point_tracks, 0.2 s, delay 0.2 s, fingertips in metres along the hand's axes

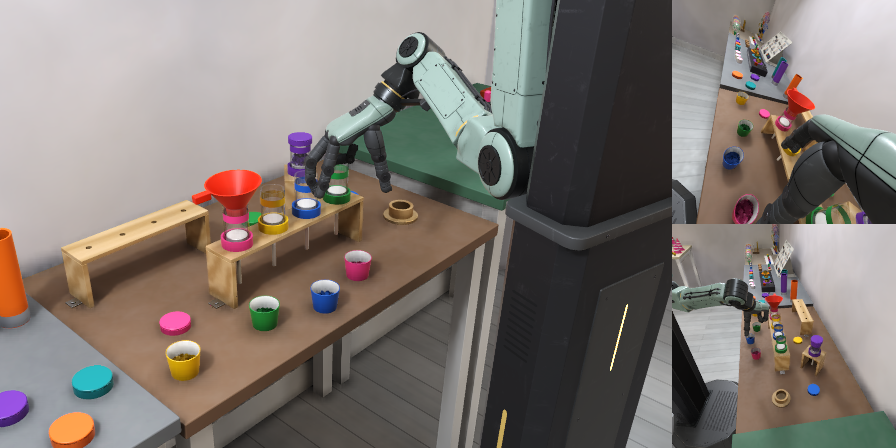R 28 -71 1288, -2 92 39, -98 5 -18, 111, tips 20 -10 148, 30 117 152, 8 122 150, -13 48 80. Camera 733, 2 -88 -47
0: (352.3, 121.3, 1.240)
1: (384.3, 183.1, 1.299)
2: (315.3, 186.0, 1.276)
3 thumb: (0.020, -0.010, 0.148)
4 index: (0.030, 0.117, 0.152)
5 middle: (0.008, 0.122, 0.150)
6 ring: (-0.013, 0.048, 0.080)

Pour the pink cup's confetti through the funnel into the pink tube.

0: (357.4, 160.1, 1.281)
1: (388.1, 215.0, 1.350)
2: (325.0, 225.3, 1.306)
3 thumb: (0.020, -0.010, 0.149)
4 index: (0.031, 0.123, 0.150)
